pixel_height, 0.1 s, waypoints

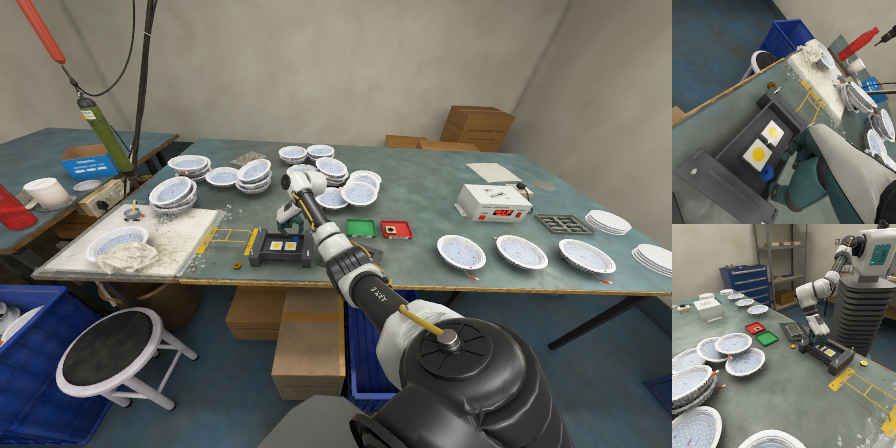R -129 570 598, 14 98 12, -98 15 -9, 21, tips 15 22 124, 15 72 125, 6 43 74, -10 40 66, -22 39 60. Base. Head -45 38. Camera 643, 3 66 75, 100 -5 0

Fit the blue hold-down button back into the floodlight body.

R292232069500502501499t500500500i500500500m500500500r500500501l500500500 B500499500 E503500
